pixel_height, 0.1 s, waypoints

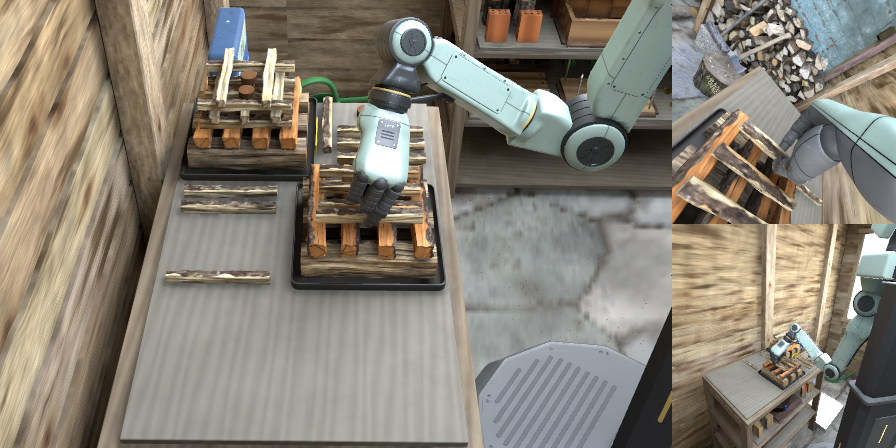R 59 879 959, -27 96 1, -3 0 -100, 4, tips 19 39 148, 21 71 150, 8 54 76, -14 51 68. Base. Camera 1015, 1 69 73, 100 -1 0

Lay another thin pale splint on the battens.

R370211133501498499496t501511497i502490497m500499500r500500500
